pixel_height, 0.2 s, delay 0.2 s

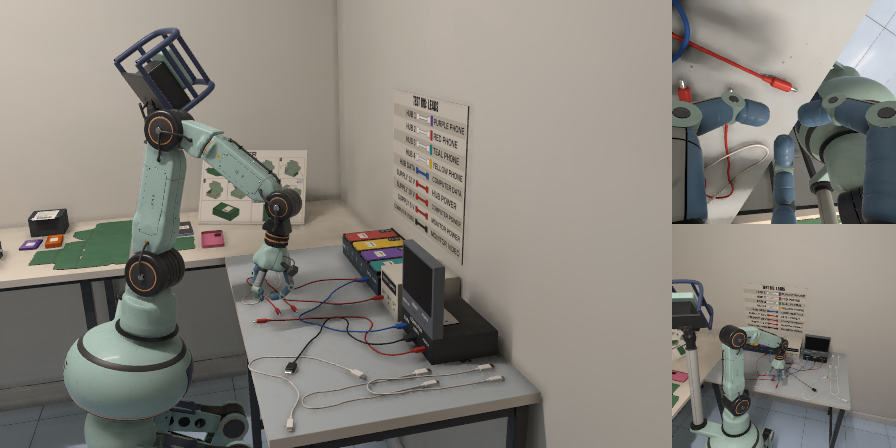R -197 644 1433, -24 97 -3, -96 -24 -14, 26, tips 0 -22 132, 18 11 132, -18 10 133. Base. Camera 710, -1 30 95, 100 2 0

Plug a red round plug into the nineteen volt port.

R264299063500500500497t500507503i500500500m499500500 B500500500
